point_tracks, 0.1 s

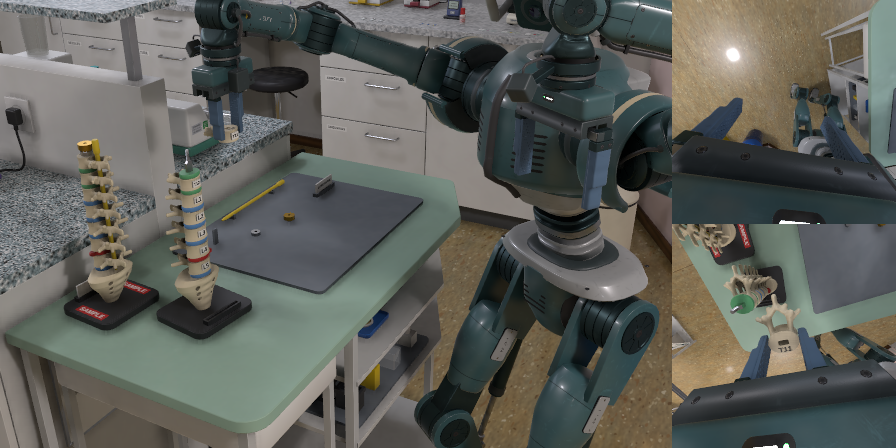R -193 -170 1415, 3 90 44, 56 -38 74, 39. L 265 -52 954, 2 90 44, -46 -38 80, 110. Base. Camera 1639, -2 -90 -44
0: (221.2, 62.1, 1.362)
1: (216.2, 133.1, 1.393)
2: (237.8, 123.5, 1.436)
10: (565.1, 82.5, 0.901)
11: (519.8, 162.3, 1.006)
12: (593.4, 198.7, 0.902)
base: (0.000, 0.000, 0.000)

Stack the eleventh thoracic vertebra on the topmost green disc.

0: (213.3, 62.7, 1.350)
1: (208.1, 133.8, 1.383)
2: (230.0, 125.2, 1.423)
10: (565.3, 82.0, 0.901)
11: (519.9, 161.8, 1.006)
12: (593.5, 198.3, 0.902)
